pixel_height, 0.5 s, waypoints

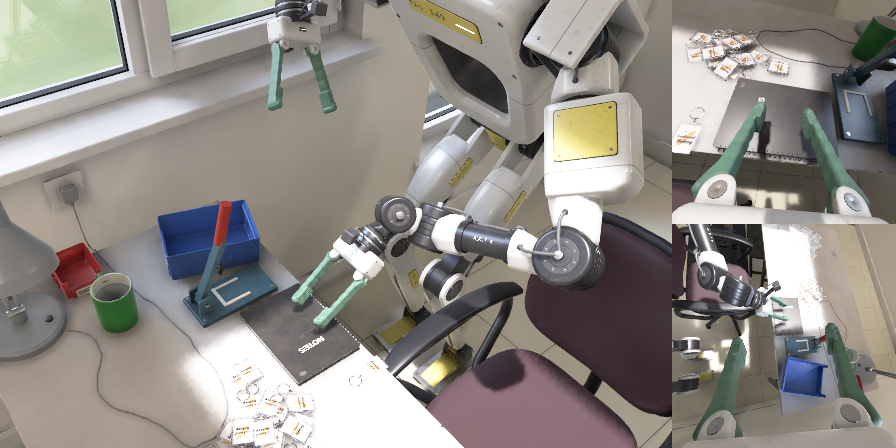R -42 671 1109, 14 73 -67, -73 -38 -57, 124. L -18 989 876, -65 57 -50, -61 0 79, 56. Camera 1044, 2 66 75, 100 -3 0

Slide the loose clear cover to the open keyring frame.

R302104373 L313313033500501500458
